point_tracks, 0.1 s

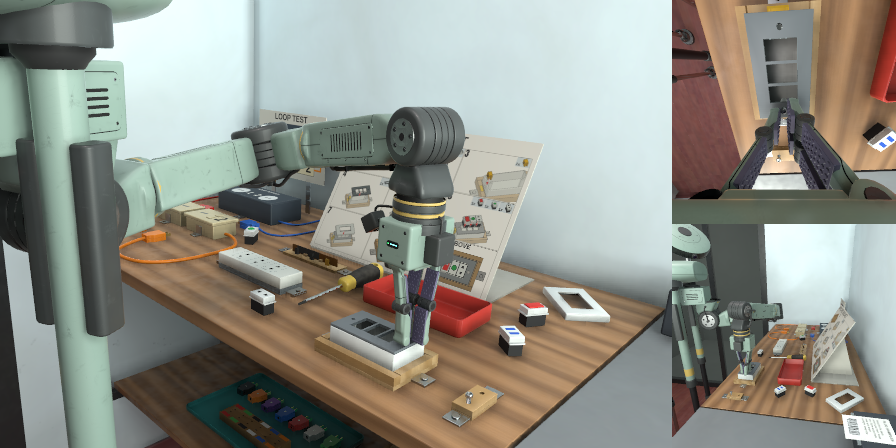R 92 134 741, -5 96 27, 74 -14 66, 8. Base. Camera 384, 4 -96 -27
0: (414.9, 238.1, 0.709)
1: (399.6, 330.8, 0.732)
2: (413.9, 325.1, 0.750)
base: (0.000, 0.000, 0.000)

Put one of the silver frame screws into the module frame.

0: (414.8, 238.9, 0.709)
1: (395.5, 333.1, 0.727)
2: (417.5, 324.3, 0.755)
